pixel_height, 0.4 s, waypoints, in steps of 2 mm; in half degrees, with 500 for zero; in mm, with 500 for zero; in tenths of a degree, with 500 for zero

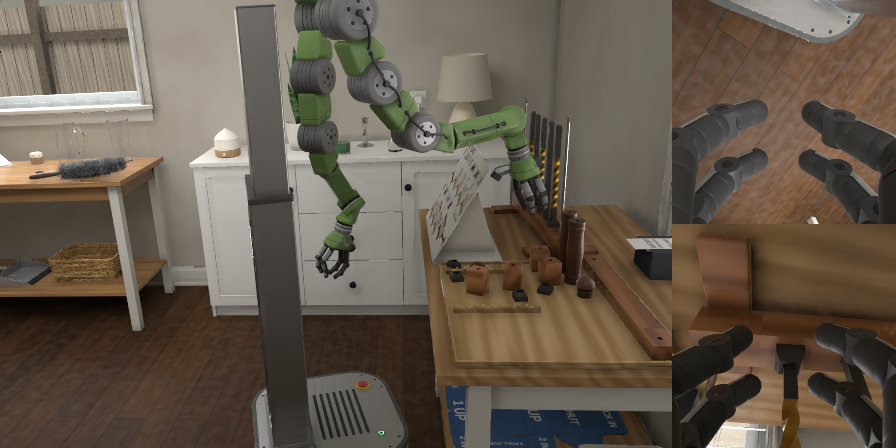R 535 514 1633, 31 95 1, -8 2 100, 38, tips 18 -27 146, 18 27 147, -18 24 146, -18 -24 146. L -66 796 1888, -35 93 -8, -81 -34 -48, 20, tips 18 18 146, 18 -18 146, -18 -18 146, -18 18 146. Base. Camera 1402, -2 31 95, 100 5 0

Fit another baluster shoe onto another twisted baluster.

R534191476503475521500t500500500i500500500m500503501r500498500 L328271303t500500500i500500500m500500500r500500500 B500500500
